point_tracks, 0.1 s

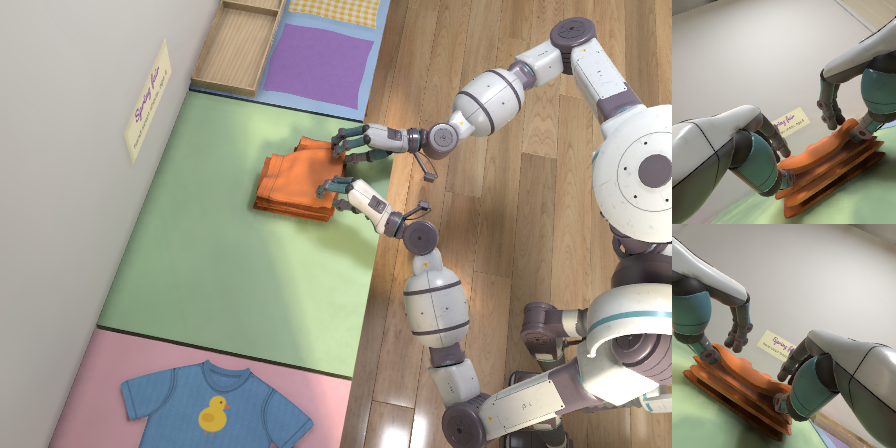R 16 -177 1928, -85 29 44, -53 -43 -73, 21, tips 21 37 153, 30 78 155, 6 79 154. L -14 -68 1858, -76 -4 65, 47 65 59, 22, tips 21 -36 153, 30 -79 155, 6 -79 154. Base. Camera 2389, 6 -52 -85
0: (382.5, 137.6, 1.875)
1: (345.3, 157.4, 1.943)
2: (337.0, 149.5, 1.913)
3: (0.021, 0.037, 0.153)
4: (0.030, 0.078, 0.155)
5: (0.006, 0.079, 0.154)
10: (367.8, 195.9, 1.781)
11: (333.3, 200.9, 1.871)
12: (325.1, 189.4, 1.846)
13: (0.021, -0.036, 0.153)
14: (0.030, -0.079, 0.155)
15: (0.006, -0.079, 0.154)
base: (0.000, 0.000, 0.000)

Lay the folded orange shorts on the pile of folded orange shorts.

0: (386.8, 138.7, 1.877)
1: (350.3, 159.3, 1.948)
2: (340.4, 149.8, 1.912)
3: (0.021, 0.030, 0.155)
4: (0.030, 0.079, 0.155)
5: (0.006, 0.079, 0.155)
10: (372.0, 196.8, 1.780)
11: (337.3, 202.0, 1.870)
12: (329.1, 190.2, 1.845)
13: (0.022, -0.036, 0.153)
14: (0.030, -0.080, 0.155)
15: (0.006, -0.080, 0.154)
